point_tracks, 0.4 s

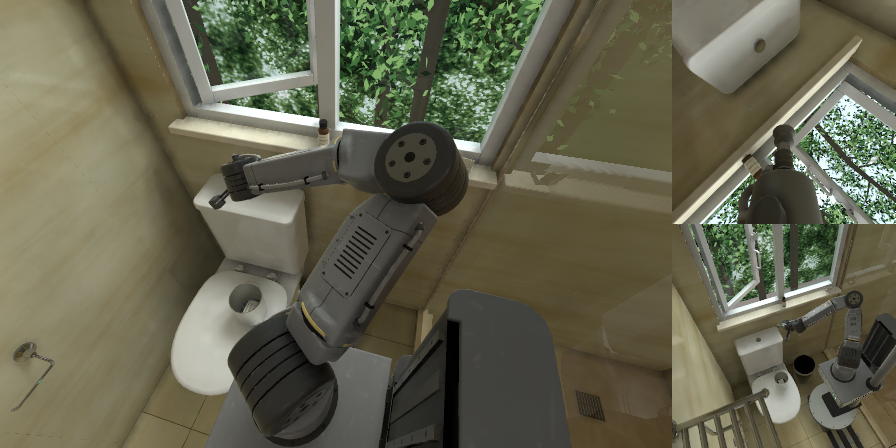R -226 -138 766, -24 -26 94, -81 -48 -34, 40. Camera 1121, 0 -62 -78
0: (244.7, 173.8, 0.654)
1: (257.2, 175.1, 0.776)
2: (235.9, 162.3, 0.756)

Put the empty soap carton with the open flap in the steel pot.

0: (246.7, 168.4, 0.649)
1: (259.3, 170.9, 0.771)
2: (238.4, 157.2, 0.751)
